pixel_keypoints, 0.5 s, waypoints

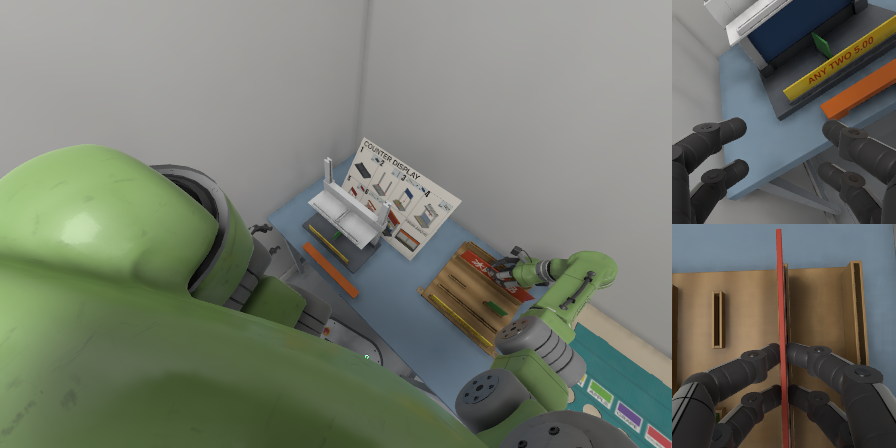R 553 167 780, -26 22 94, 72 -60 34, 0, tips 18 -7 146, 18 7 146, -18 8 146, -18 -6 146. L -232 56 788, 62 -26 74, 35 93 3, 57, tips 19 36 146, 18 -36 146, -18 -36 147, -18 36 146. Base. Camera 841, 0 -49 -87

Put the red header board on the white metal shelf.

R701564457660570461664561466t500526484i500462472m500463474r500537474 L402540500438539500429505500t500500500i500500500m500500500r500500500 B500500500
